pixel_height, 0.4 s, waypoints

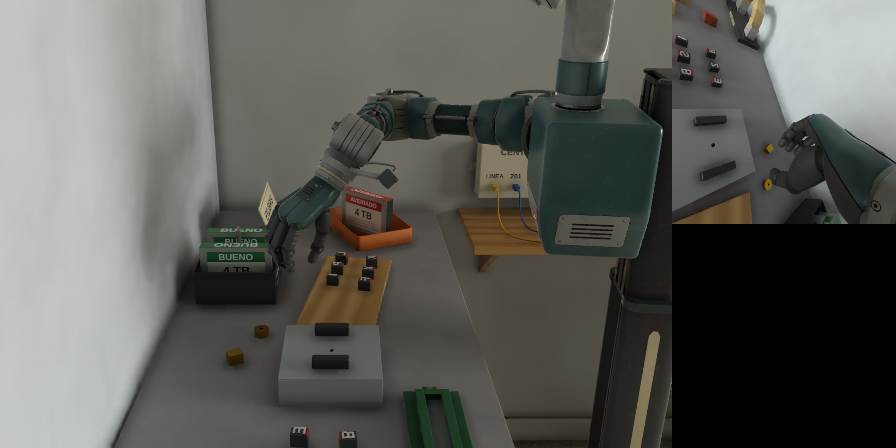R -62 499 1107, -14 99 10, -74 -4 -67, 34, tips 15 22 124, 21 71 126, 4 71 125, -13 72 121, -28 74 110. Base. Camera 690, 0 37 93, 100 1 0

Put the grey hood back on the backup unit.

R321287183512427516501t500501500i501501500l500500500 B500500500
